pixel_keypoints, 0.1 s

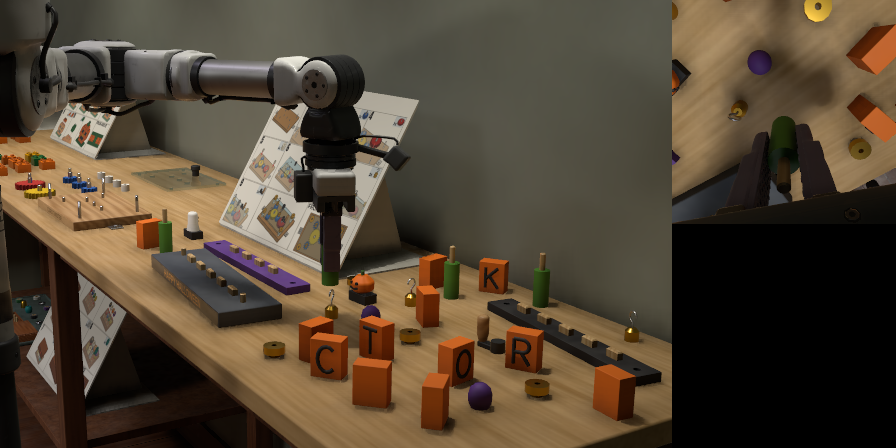R -8 44 1270, -1 97 23, 13 23 -96, 21. Base. Camera 434, 0 -97 -23

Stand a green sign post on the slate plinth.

R495404499492540491494546507 B500500500
